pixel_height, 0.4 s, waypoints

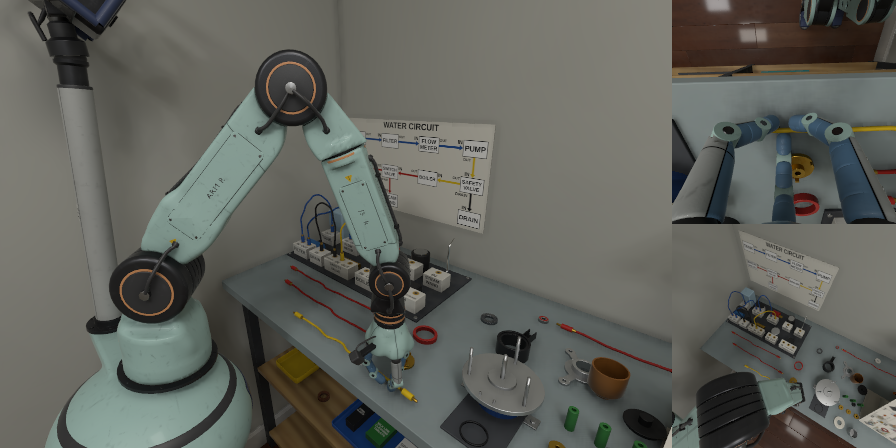R 79 576 554, 0 100 0, -19 0 98, 13, tips 0 -15 146, 13 8 146, -13 7 146. Base. Camera 590, -2 38 93, 100 5 0

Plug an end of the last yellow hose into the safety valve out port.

R388379012500500500487t500506500i494497500m505498500 B500500500
